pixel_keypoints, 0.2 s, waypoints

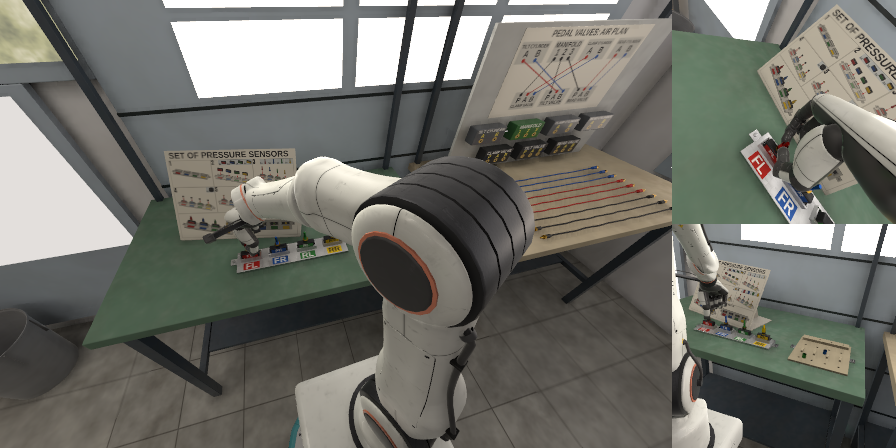R -273 74 750, -1 72 69, -63 -54 55, 0, tips 24 52 154, 27 82 156, 9 64 89, -15 60 80, -31 59 72. Base. Camera 1492, 0 -72 -70

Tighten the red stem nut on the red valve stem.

R402493499413537498412531501t501508496i501491495m500500500r500500500l501500500 B500500500
